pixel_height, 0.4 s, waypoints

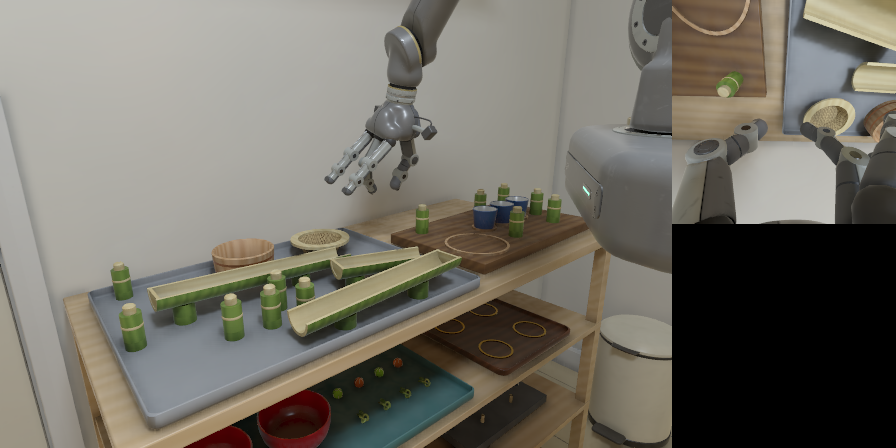R 98 198 965, -17 97 17, -81 -3 -59, 44, tips 0 -35 176, 30 125 157, 0 33 178, -30 125 157. Base. Camera 355, -1 29 96, 100 4 0

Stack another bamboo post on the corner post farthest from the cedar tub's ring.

R319189158503500503501t500501500i500500500m500500500r500500500 B500500500
